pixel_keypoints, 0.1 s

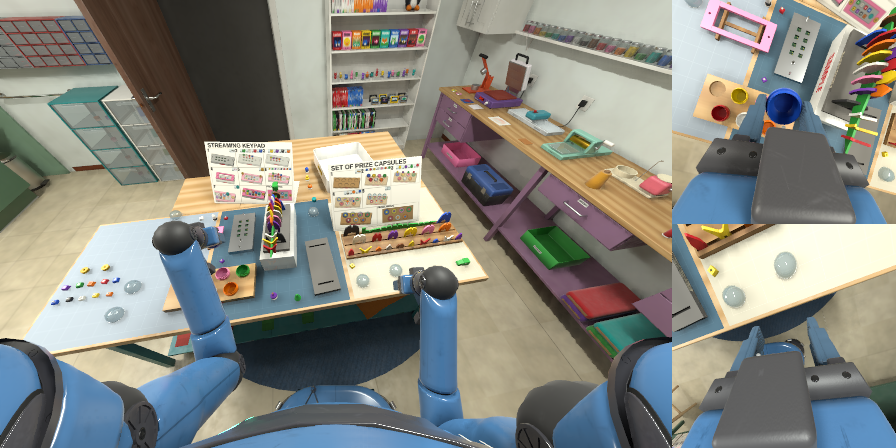R 227 195 712, 0 29 96, 100 -1 1, 63. L -388 53 700, -19 10 98, 94 -26 21, 49. Base. Head 0 49. Camera 1630, 0 -66 -75

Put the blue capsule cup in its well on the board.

R584588500 L351529536376530528357539526 B500500500 E499500
